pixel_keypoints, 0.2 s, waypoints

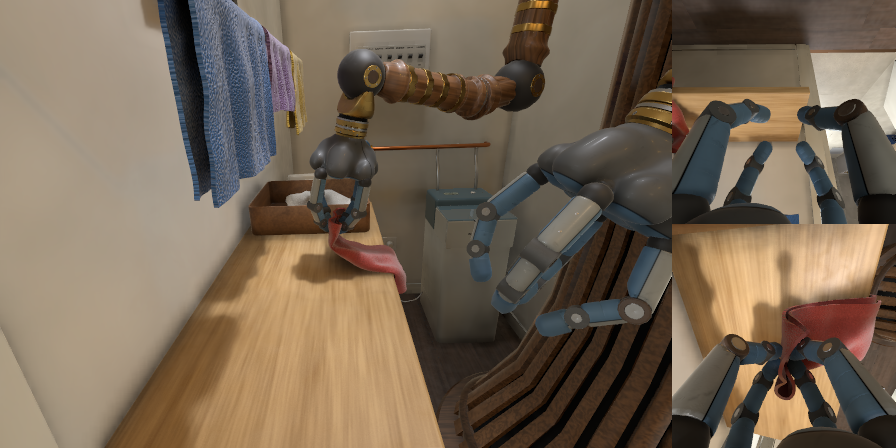R -5 2 686, -17 91 37, 68 38 -62, 9, tips 0 -16 175, 15 3 176, 4 13 176, -14 -2 174. L 187 70 349, -50 80 32, 60 59 -54, 55, tips 0 38 179, 38 0 179, 0 -38 179, -38 0 179. Base. Camera 1202, -3 -93 -36

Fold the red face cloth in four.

R507414500493497496499503504t500506497i489498494m497489493r508502496 L766456500715643496646562503t500499500i500500500m500500500r500500500 B500500500
